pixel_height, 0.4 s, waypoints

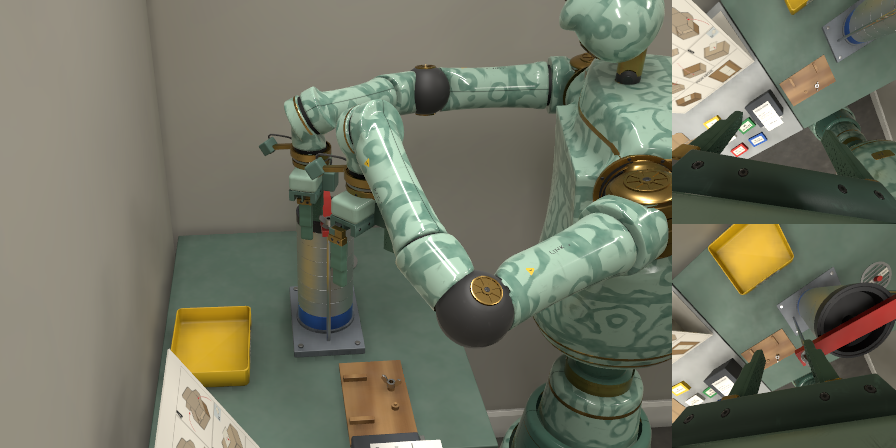R -38 741 1232, 1 100 0, 25 0 97, 54. L 49 667 1004, 0 100 0, 65 0 76, 110. Base. Camera 1043, 0 52 86, 100 -1 0

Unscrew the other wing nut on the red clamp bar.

R335226303500504501499 L365259377500500500500 B500500500
